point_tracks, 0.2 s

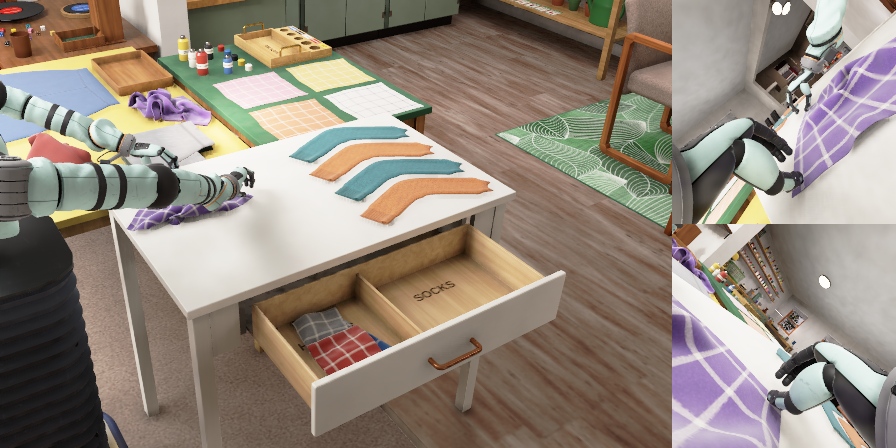R -240 -90 1923, 19 42 88, 34 -88 35, 17, tips 13 28 104, 18 58 106, 3 57 105. L -457 -137 1980, 49 74 46, -87 39 30, 23, tips 12 -21 104, 17 -57 105, 3 -57 105. Base. Camera 1853, 2 -84 -55
0: (229.6, 166.5, 1.817)
1: (241.5, 194.9, 1.917)
2: (246.8, 182.9, 1.930)
3: (0.013, 0.028, 0.104)
4: (0.018, 0.058, 0.106)
5: (0.003, 0.057, 0.105)
10: (140.1, 137.7, 1.925)
11: (160.6, 176.1, 1.986)
12: (173.4, 169.6, 1.974)
13: (0.012, -0.021, 0.104)
14: (0.017, -0.057, 0.105)
15: (0.003, -0.057, 0.105)
base: (0.000, 0.000, 0.000)

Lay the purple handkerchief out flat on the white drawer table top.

0: (225.1, 168.2, 1.805)
1: (236.0, 199.8, 1.901)
2: (243.6, 182.7, 1.920)
3: (0.011, 0.012, 0.106)
4: (0.018, 0.058, 0.105)
5: (0.003, 0.058, 0.105)
10: (138.7, 139.9, 1.920)
11: (157.5, 179.2, 1.982)
12: (173.1, 171.6, 1.967)
13: (0.013, -0.012, 0.105)
15: (0.003, -0.058, 0.105)
